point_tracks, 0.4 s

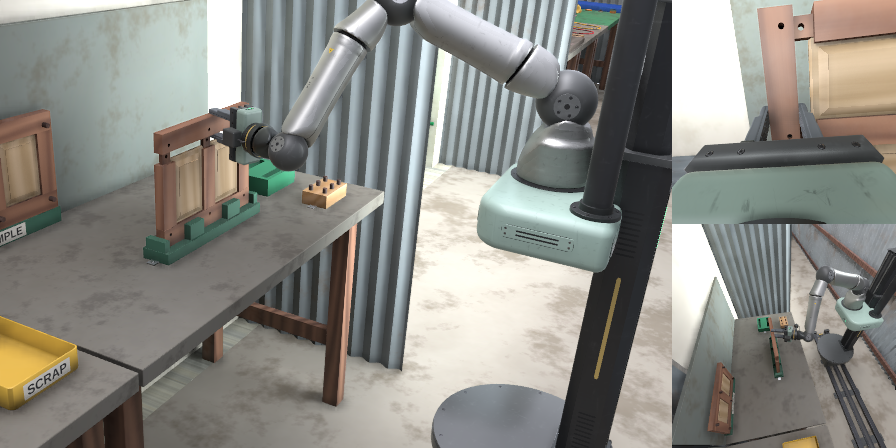R -253 -212 1594, -72 -32 61, -7 92 40, 40. Base. Camera 690, 6 -92 -39
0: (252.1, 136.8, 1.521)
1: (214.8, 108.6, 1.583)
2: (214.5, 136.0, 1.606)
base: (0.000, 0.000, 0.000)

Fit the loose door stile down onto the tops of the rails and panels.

0: (252.1, 136.3, 1.521)
1: (214.6, 105.0, 1.580)
2: (214.6, 139.4, 1.609)
